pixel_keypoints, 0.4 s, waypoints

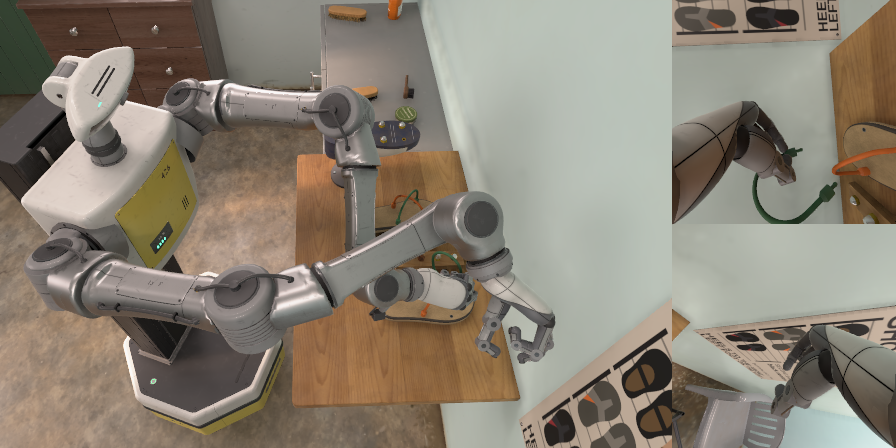R 264 205 725, -16 95 26, 97 20 -14, 13, tips 16 30 122, 18 71 123, 7 47 80, -11 44 71. L 267 121 1015, 51 -24 83, -83 -37 41, 0, tips 18 -38 123, 19 -59 123, 7 -49 67, -11 -47 60. Base. Camera 1063, 0 -58 -81

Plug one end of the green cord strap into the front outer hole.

R690592499661696499679703500t500500500i500500501m500500500r500500499 L606633520616590517627599517t501487495i502512494m500500500r500500500 B500500500
